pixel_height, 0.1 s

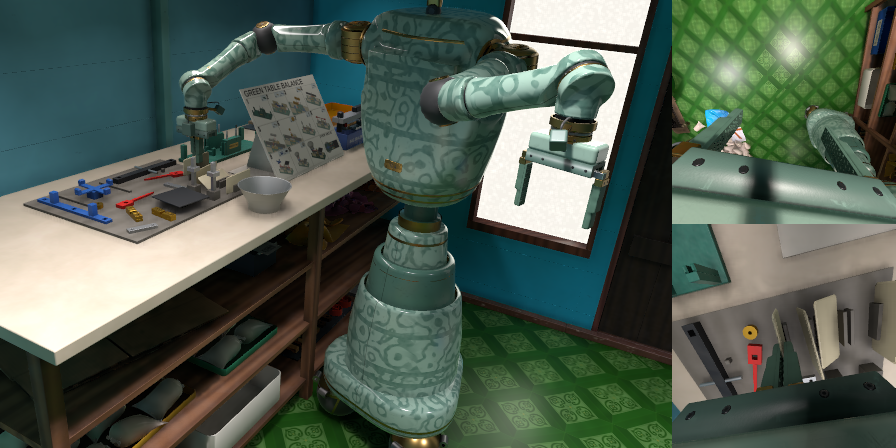R -371 534 1677, 1 100 2, 89 0 -46, 3. L 383 334 906, 0 100 0, -70 0 72, 110. Base. Camera 603, 3 39 92, 100 -7 0

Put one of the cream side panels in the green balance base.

R197146101500500500497 L552208269 B500500500
